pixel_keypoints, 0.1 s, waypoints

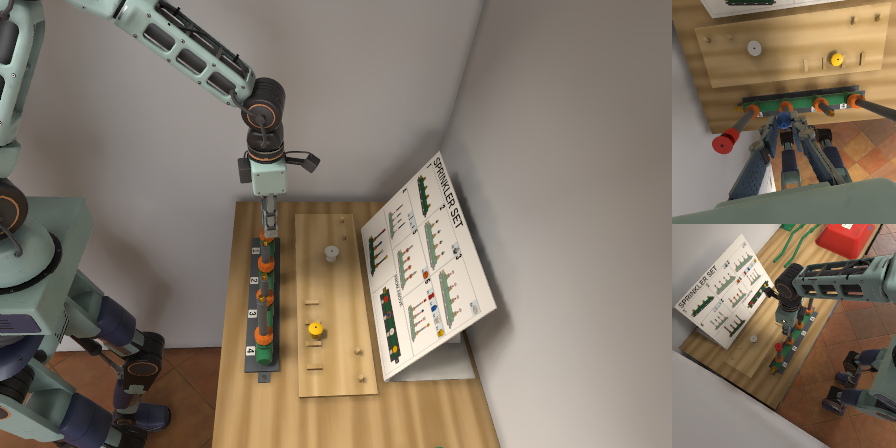R -136 -2 976, -7 68 73, 23 72 -66, 22. Base. Camera 912, 8 -69 -72

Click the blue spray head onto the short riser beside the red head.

R426440504428499495429509510 B500500500
